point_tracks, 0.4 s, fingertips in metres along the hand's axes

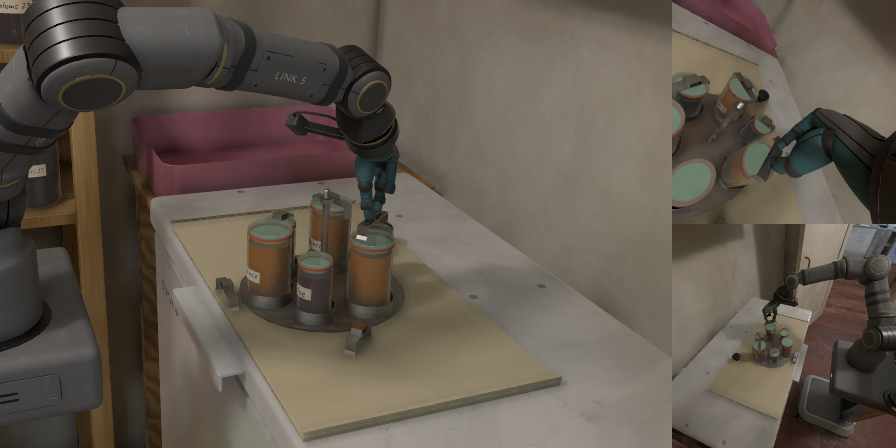R 49 -20 1108, -5 92 39, 47 -32 82, 7, tips 13 25 105, 13 50 106, 5 38 53. Base. Camera 562, 5 -92 -39
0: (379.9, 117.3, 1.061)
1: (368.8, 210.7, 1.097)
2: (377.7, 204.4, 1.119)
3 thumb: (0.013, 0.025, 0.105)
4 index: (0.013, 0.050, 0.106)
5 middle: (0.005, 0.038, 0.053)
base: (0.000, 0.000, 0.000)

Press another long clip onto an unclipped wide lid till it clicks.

0: (380.0, 126.4, 1.067)
1: (370.2, 218.3, 1.105)
2: (376.9, 213.4, 1.121)
3 thumb: (0.014, 0.037, 0.102)
4 index: (0.015, 0.039, 0.102)
